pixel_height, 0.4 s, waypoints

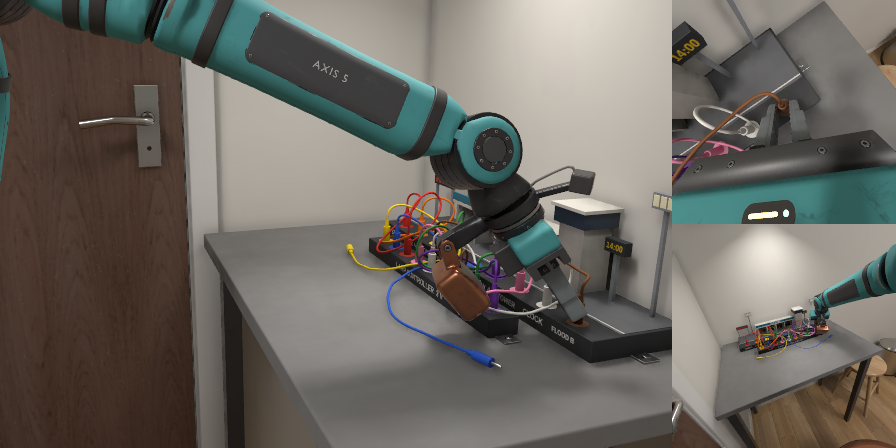R 288 291 749, 57 82 -2, -4 0 -100, 16. Camera 342, 0 25 97, 100 -1 0

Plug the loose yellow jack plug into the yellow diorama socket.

R569301055500500500509
